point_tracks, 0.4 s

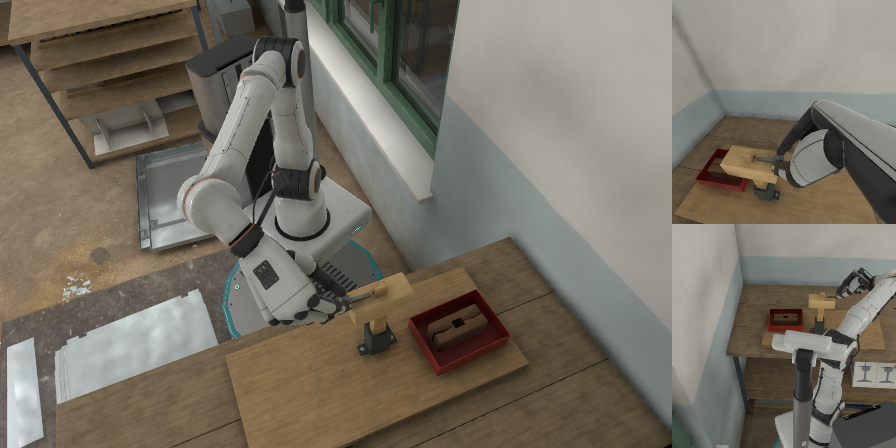R 9 138 857, 64 34 69, 28 73 -62, 2, tips 22 49 176, 24 78 178, 9 65 89, -15 61 79, -31 59 72. Camera 1031, -4 -63 -78
0: (294.0, 282.0, 0.774)
1: (338.2, 293.8, 0.863)
2: (341.6, 303.6, 0.850)
3: (0.022, 0.049, 0.176)
4: (0.024, 0.078, 0.178)
5: (0.009, 0.065, 0.089)
6: (-0.015, 0.061, 0.079)
7: (-0.031, 0.059, 0.072)

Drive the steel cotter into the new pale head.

0: (296.4, 278.4, 0.778)
1: (341.1, 292.7, 0.865)
2: (343.7, 301.9, 0.852)
3: (0.024, 0.063, 0.172)
4: (0.026, 0.064, 0.173)
5: (0.009, 0.064, 0.090)
6: (-0.015, 0.062, 0.079)
7: (-0.030, 0.059, 0.072)
